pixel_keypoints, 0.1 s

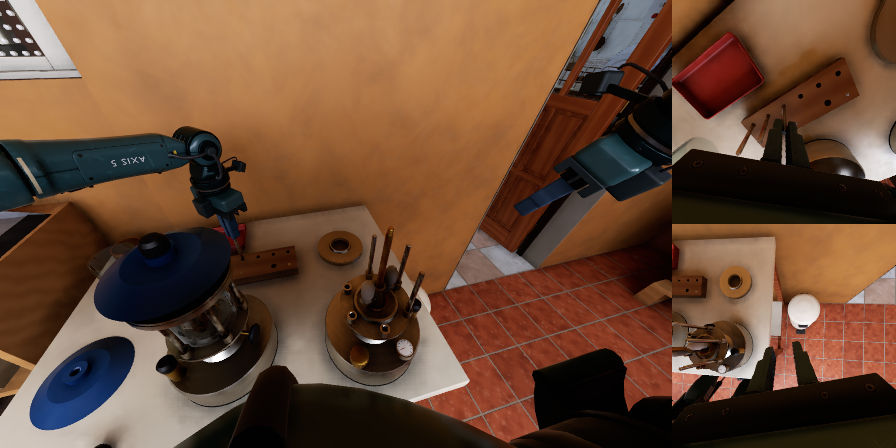R 302 -32 344, -20 45 87, 88 -31 37, 25. L -249 20 538, 0 76 65, 85 34 -40, 7. Base. Camera 487, 0 -77 -64

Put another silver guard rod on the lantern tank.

R803379499 L375426446397499457390495452 B500500500
